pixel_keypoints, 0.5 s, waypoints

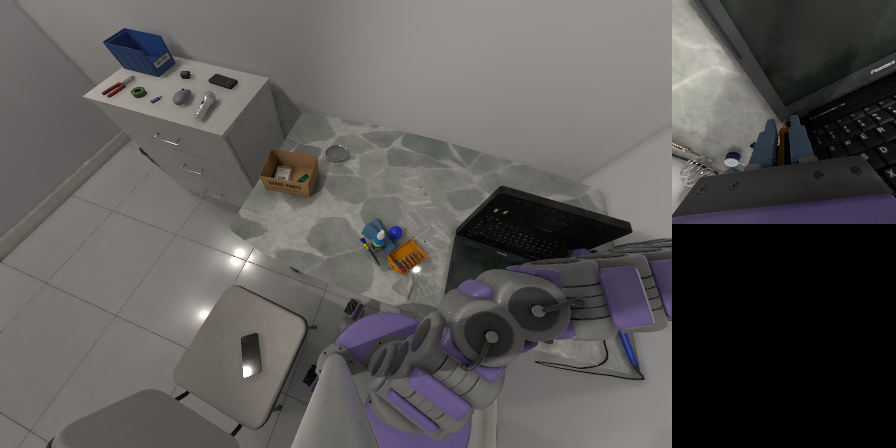R 748 148 750, 8 26 96, -78 -59 22, 19. Base. Camera 796, 0 -45 -89

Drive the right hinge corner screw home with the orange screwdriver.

R759560502725565506719566496 B500500500
